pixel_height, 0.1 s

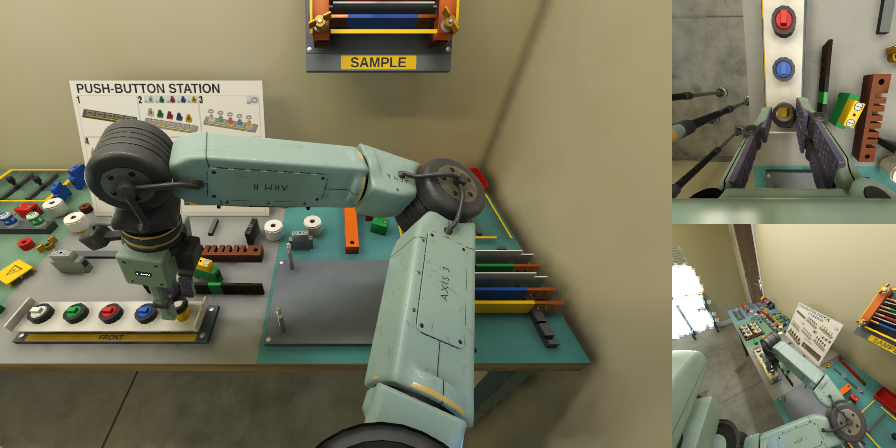R -252 402 256, -21 98 -1, 0 1 100, 30. Base. Camera 484, 0 69 73, 100 0 0

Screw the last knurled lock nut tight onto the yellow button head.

R173299080500500500491 B500500500
